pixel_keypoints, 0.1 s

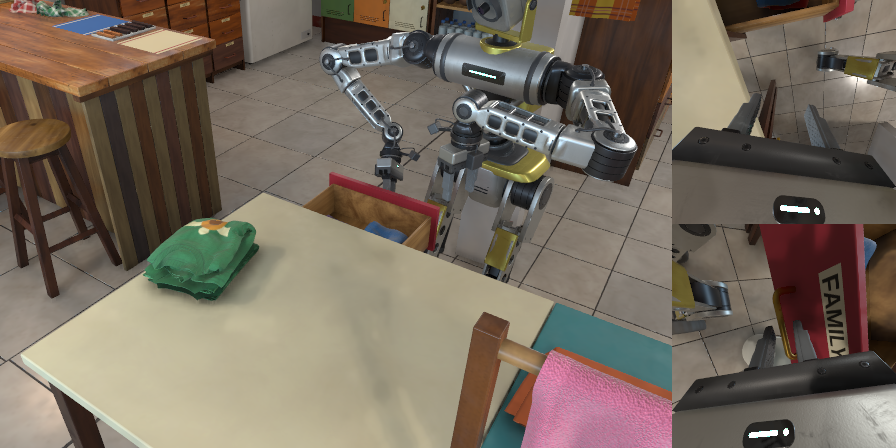R 158 -69 1739, -7 99 -11, -44 -13 -89, 26. L 286 -78 1346, 0 83 56, 83 -31 46, 62. Base. Camera 1659, 1 -83 -56

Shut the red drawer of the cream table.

R553412500 L627380500 B500500500
